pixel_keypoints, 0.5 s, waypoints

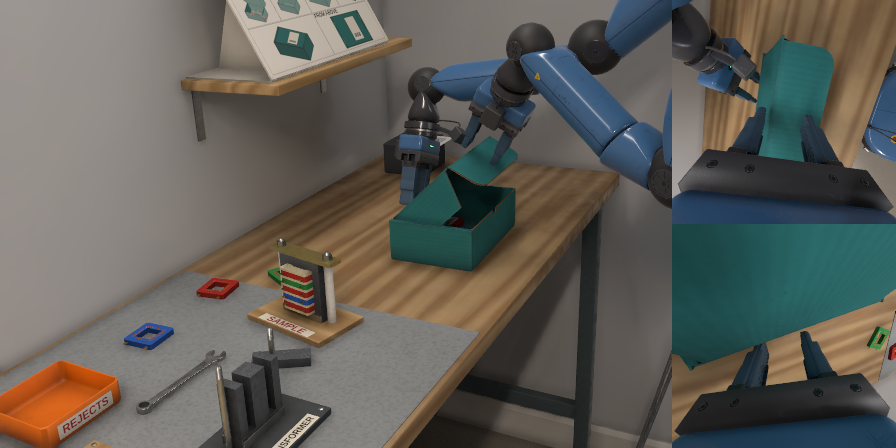R 152 -48 1587, -12 99 4, -49 -3 -87, 45. L 264 -136 1443, -20 65 73, 79 55 -27, 49. Base. Camera 595, -7 -93 -36

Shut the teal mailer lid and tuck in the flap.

R587373498585465498573462498 L668322505659412505628382505
